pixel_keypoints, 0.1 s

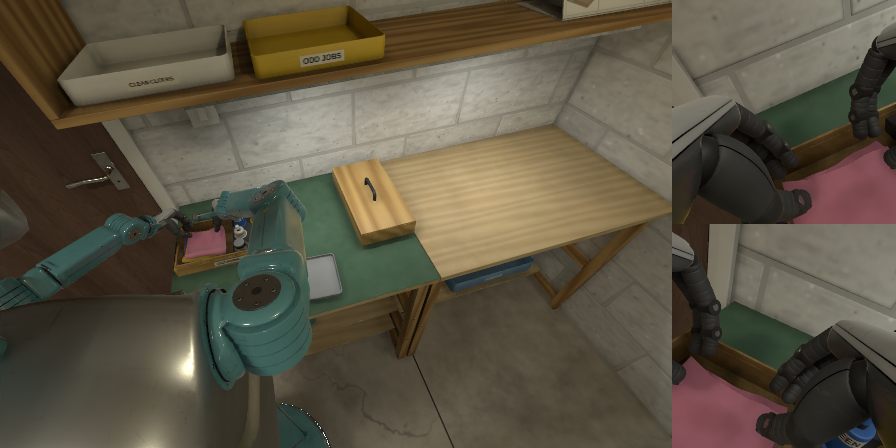R -405 3 1031, -35 67 65, -28 -74 62, 21, tips 15 29 125, 21 65 125, 4 65 125. L -493 21 1016, 43 48 77, 28 74 -61, 22, tips 15 -29 124, 21 -66 125, 4 -66 125. Base. Camera 1609, -6 -66 -75

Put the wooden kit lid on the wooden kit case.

R383459496380503503379492496t500499499i500500499m500500500 L320479495352512499352497498t500500500i500500500m500500500
